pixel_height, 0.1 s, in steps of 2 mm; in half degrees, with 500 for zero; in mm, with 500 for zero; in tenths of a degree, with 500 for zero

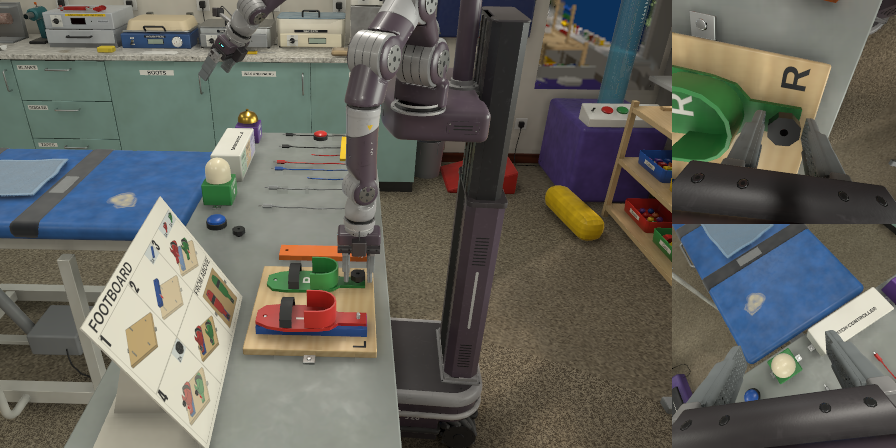R -340 378 1567, -56 78 28, 44 0 90, 91. L 54 727 1056, 0 100 -1, 100 0 -3, 43. Base. Camera 1571, 0 49 87, 100 0 0

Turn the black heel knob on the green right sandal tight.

R215070596 L357274422500439500500 B500500500
